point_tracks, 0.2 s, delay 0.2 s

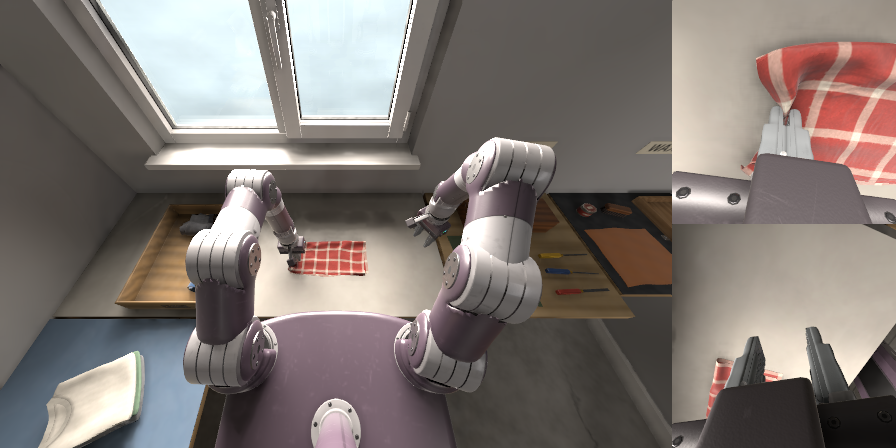R 304 49 787, 0 57 82, 50 71 -50, 40. L -159 135 922, 7 57 82, 100 -3 -6, 3. Base. Head 0 55. Camera 1647, 0 -57 -82
0: (434.0, 216.6, 0.689)
1: (415.8, 230.8, 0.802)
2: (427.7, 243.6, 0.772)
10: (289.5, 241.2, 0.824)
11: (299.2, 255.8, 0.922)
12: (293.6, 255.9, 0.923)
base: (0.000, 0.000, 0.000)
head: (0.000, 0.958)

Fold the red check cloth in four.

0: (434.0, 216.7, 0.688)
1: (415.8, 230.8, 0.802)
2: (427.7, 243.6, 0.772)
10: (288.7, 238.6, 0.809)
11: (298.1, 253.7, 0.907)
12: (293.2, 253.9, 0.908)
